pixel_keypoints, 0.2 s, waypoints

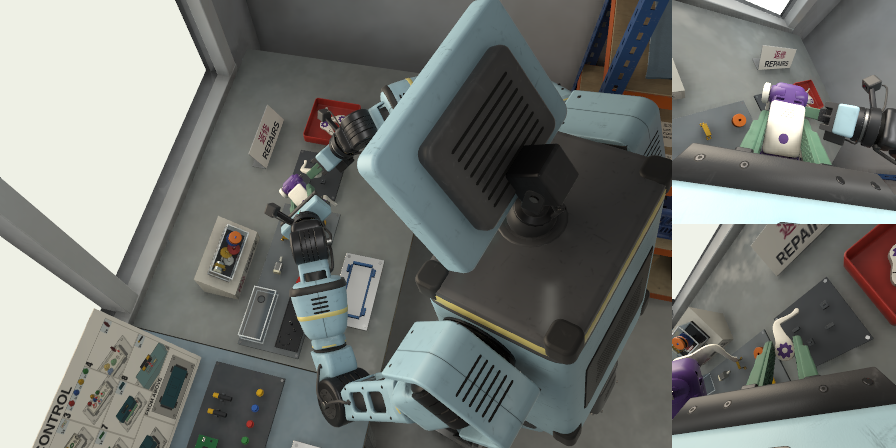R -49 -134 1530, -49 36 79, 56 -57 61, 26. L -76 -63 1425, -11 -51 85, 70 -65 -30, 41. Base. Camera 1397, -10 -44 -89

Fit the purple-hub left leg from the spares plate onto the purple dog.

R501378453474409465482412453 L470498499474447500459469498 B500500500
